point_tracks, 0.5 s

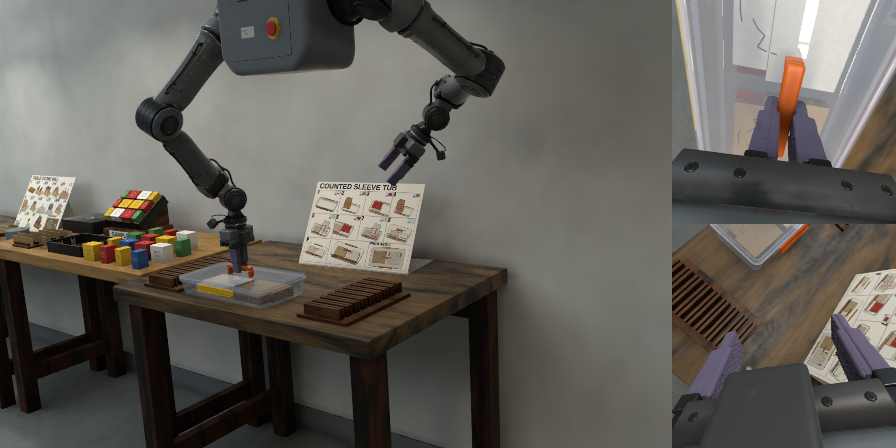R 150 -147 2061, -61 73 29, -17 -48 86, 94. L -284 129 2133, 8 98 19, 64 -20 74, 15. Base. Camera 1398, -6 -98 -19
0: (414.4, 139.6, 2.026)
1: (392.1, 180.3, 2.012)
2: (382.8, 163.5, 2.110)
10: (235.0, 227.0, 2.110)
11: (243.6, 265.1, 2.146)
12: (234.8, 268.0, 2.120)
base: (0.000, 0.000, 0.000)

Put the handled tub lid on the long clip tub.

0: (414.4, 139.6, 2.026)
1: (392.0, 180.2, 2.012)
2: (382.8, 163.5, 2.110)
10: (235.7, 228.0, 2.111)
11: (246.8, 265.2, 2.155)
12: (232.3, 269.8, 2.112)
